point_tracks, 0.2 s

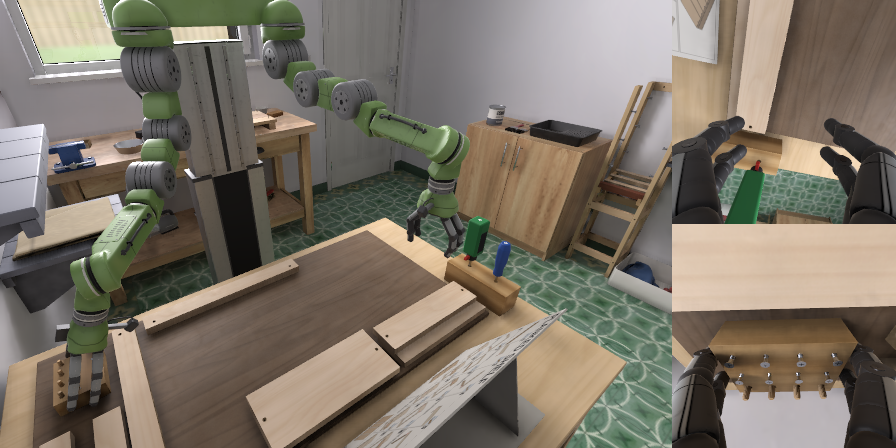R -553 328 749, -32 90 28, 57 42 -70, 126, tips 18 -74 146, 18 75 146, -18 74 146, -18 -74 147. L 249 46 891, 2 86 52, -73 -34 59, 89, tips 18 52 147, 18 -52 147, -18 -52 147, -18 52 147. Base. Camera 700, -1 -86 -52
0: (87.4, 328.7, 0.715)
1: (78.8, 351.1, 0.800)
2: (82.4, 400.3, 0.697)
3: (0.018, -0.074, 0.146)
4: (0.018, 0.075, 0.146)
5: (-0.018, 0.074, 0.146)
6: (-0.018, -0.074, 0.147)
10: (437.7, 199.4, 0.830)
11: (413.1, 233.2, 0.923)
12: (450.8, 248.9, 0.859)
13: (0.018, 0.052, 0.147)
14: (0.018, -0.052, 0.147)
15: (-0.018, -0.052, 0.147)
16: (-0.018, 0.052, 0.147)
base: (0.000, 0.000, 0.000)

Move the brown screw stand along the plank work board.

0: (87.6, 328.5, 0.716)
1: (78.9, 351.1, 0.800)
2: (82.5, 399.9, 0.698)
3: (0.018, -0.069, 0.146)
4: (0.018, 0.069, 0.146)
5: (-0.018, 0.068, 0.146)
6: (-0.018, -0.069, 0.147)
10: (437.7, 199.2, 0.830)
11: (413.1, 233.0, 0.924)
12: (450.9, 248.8, 0.859)
13: (0.018, 0.053, 0.147)
16: (-0.018, 0.053, 0.147)
